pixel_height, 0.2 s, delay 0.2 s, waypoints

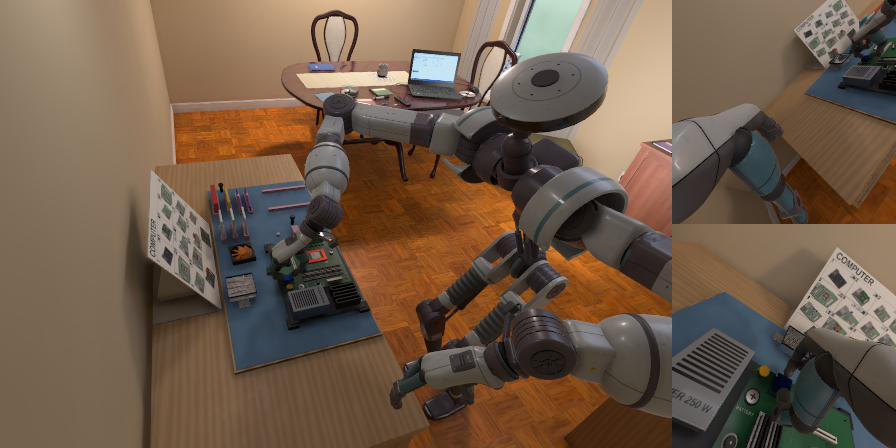R -79 893 828, 0 100 0, -95 0 -31, 13, tips 24 34 134, 26 79 136, 9 56 79. L 254 713 364, 1 100 -1, 100 -1 -1, 119, tips 22 14 152, 30 -130 154, 6 -130 154. Base. Camera 949, 5 63 78, 100 -9 0

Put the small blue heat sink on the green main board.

R287276051500500499487t501507497i501492497m500500500 L432395236500500500500 B500500500
